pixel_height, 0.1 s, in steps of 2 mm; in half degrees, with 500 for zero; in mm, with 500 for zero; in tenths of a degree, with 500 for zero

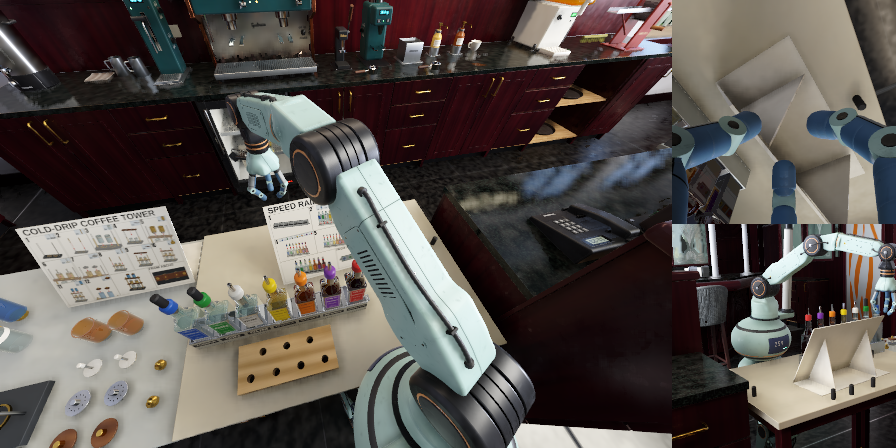R -207 499 538, 2 100 -7, 71 4 71, 37, tips 0 -26 146, 23 13 147, -23 13 146. Base. Camera 1552, 0 77 63, 100 0 0

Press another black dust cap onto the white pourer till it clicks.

R283193507502497501500t500500500i500500500m500500500 B500500500
